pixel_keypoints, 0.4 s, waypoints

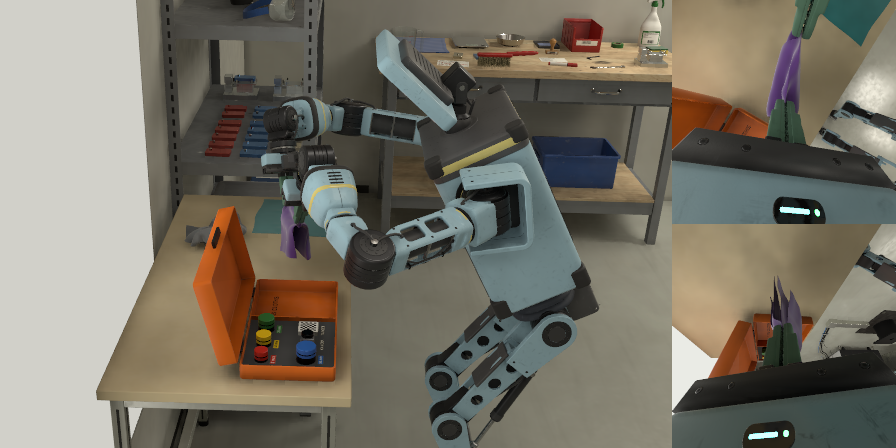R -123 -60 2232, 9 100 -5, 94 -7 33, 2. L -91 -16 2139, -22 63 75, 94 -6 33, 2. Base. Camera 1052, 3 -91 -41

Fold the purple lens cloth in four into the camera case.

R454406477446476476457477475 L464456470460505471453503473 B500500500
